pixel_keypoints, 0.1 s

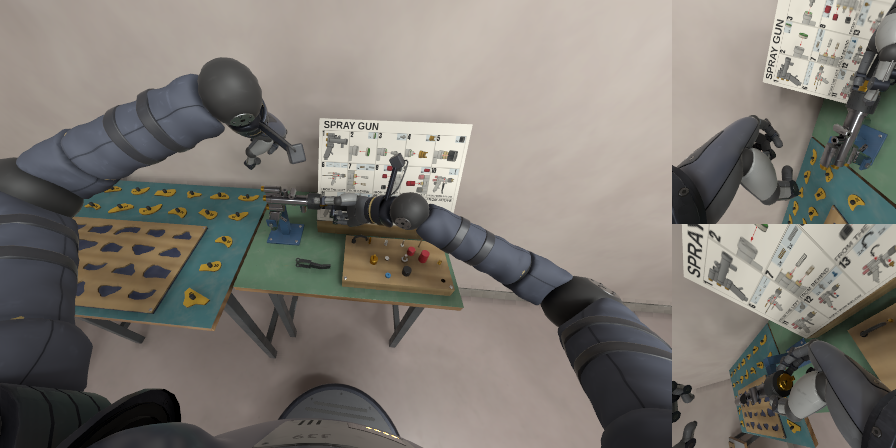R -41 -55 556, -99 -7 8, 8 -1 100, 34, tips 15 21 124, 24 70 125, 6 70 125, -10 40 65, -21 39 59. L -164 -146 499, -47 40 79, -44 66 -60, 18, tips 17 -24 106, 17 -70 107, 6 -43 75, -10 -40 66, -22 -39 60. Base. Camera 1394, 0 -67 -74

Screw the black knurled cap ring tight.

R531470501482459521483472484t503524494i498490498m500490496r500500497l501500497 L440339500421406504430396496t500500500i500500500m500500500r500500500l500500500 B500500500
